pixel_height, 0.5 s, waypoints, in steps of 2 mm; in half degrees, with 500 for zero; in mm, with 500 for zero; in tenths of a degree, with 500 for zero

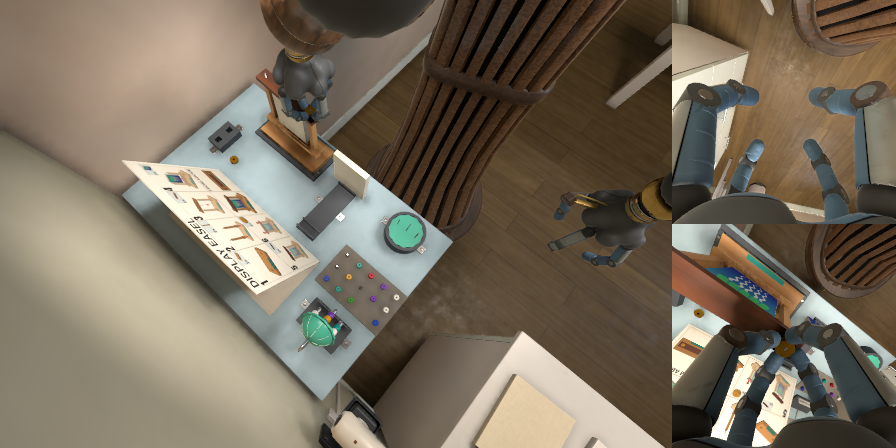R -74 684 518, 0 100 0, 62 0 -78, 20, tips 0 -19 178, 21 -5 178, 4 20 178, -18 4 178. L 577 767 213, 0 100 0, -42 0 91, 90, tips 0 55 179, 55 0 179, 0 -55 179, -54 0 179. Base. Camera 1740, -1 95 30, 100 1 0

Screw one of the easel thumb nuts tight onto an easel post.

R308109528500501500484t501517490i474510483m493475484r522491486 L574234487t500500500i500500500m500500500r500500500 B500500500
